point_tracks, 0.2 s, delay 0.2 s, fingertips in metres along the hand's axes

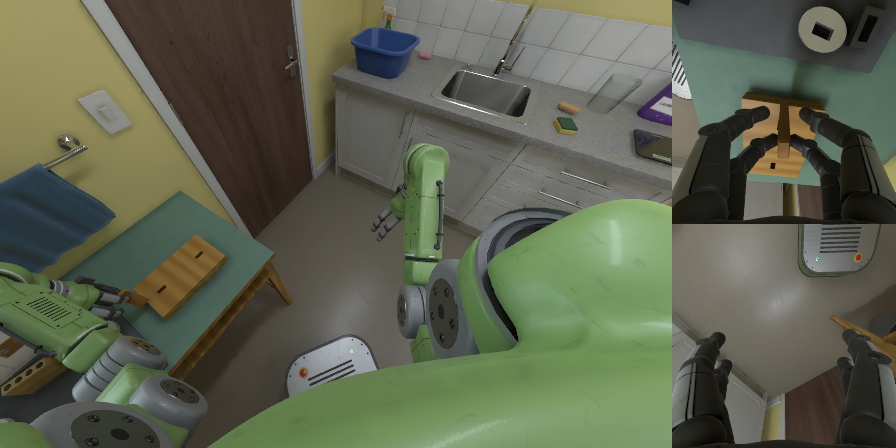R 195 6 700, 0 55 84, -93 30 -20, 126, tips 18 -74 147, 18 74 147, -18 74 147, -18 -74 147. L -635 225 653, 7 42 91, -91 -35 23, 32, tips 18 24 146, 18 -24 147, -18 -12 147, -18 13 147. Base. Camera 808, 0 -55 -84
0: (407.8, 200.6, 0.599)
1: (417.5, 218.0, 0.714)
2: (376.4, 232.0, 0.685)
3 thumb: (0.018, -0.074, 0.147)
4 index: (0.018, 0.074, 0.147)
5 middle: (-0.018, 0.074, 0.147)
6 ring: (-0.018, -0.074, 0.147)
10: (70.1, 295.0, 0.544)
11: (111.1, 296.3, 0.659)
12: (123.2, 304.0, 0.647)
13 thumb: (0.018, 0.024, 0.146)
14 index: (0.018, -0.024, 0.147)
15 middle: (-0.018, -0.012, 0.147)
16 ring: (-0.018, 0.013, 0.147)
base: (0.000, 0.000, 0.000)

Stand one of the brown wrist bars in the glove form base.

0: (407.9, 200.6, 0.599)
1: (417.5, 218.0, 0.714)
2: (376.4, 232.0, 0.686)
10: (92.7, 276.6, 0.573)
11: (129.9, 280.2, 0.689)
12: (139.7, 289.3, 0.674)
13 thumb: (0.018, 0.024, 0.147)
15 middle: (-0.018, -0.001, 0.142)
16 ring: (-0.018, 0.001, 0.142)
